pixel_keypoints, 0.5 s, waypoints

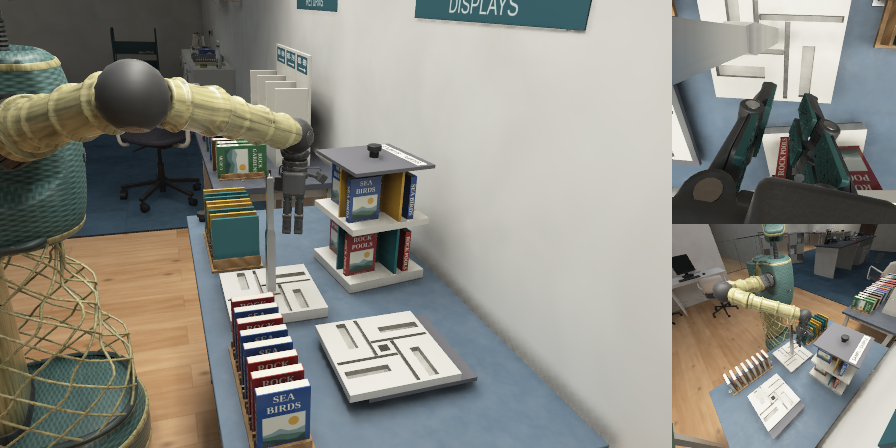R -112 2 1334, -6 94 34, -6 -34 94, 26. Base. Camera 725, 4 -92 -39

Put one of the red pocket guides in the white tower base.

R466453433455525443472518438
